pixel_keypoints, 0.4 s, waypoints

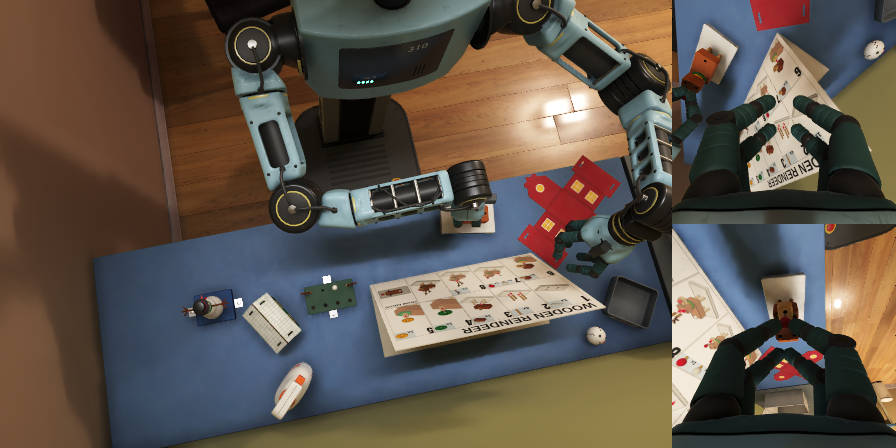R 287 -31 1022, 25 17 95, 6 -98 16, 6, tips 18 -10 132, 19 12 132, -19 6 131, -19 -6 131. L 456 60 904, -19 37 91, 67 72 -16, 17, tips 18 17 131, 19 -16 131, -19 -17 131, -19 16 131. Base. Camera 1869, 0 -18 -98

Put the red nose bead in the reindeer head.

R628461514627485513627473512t500504499i500492497m500496498r500504498 L777512500738553501726536500i500500500m500500500r500501500
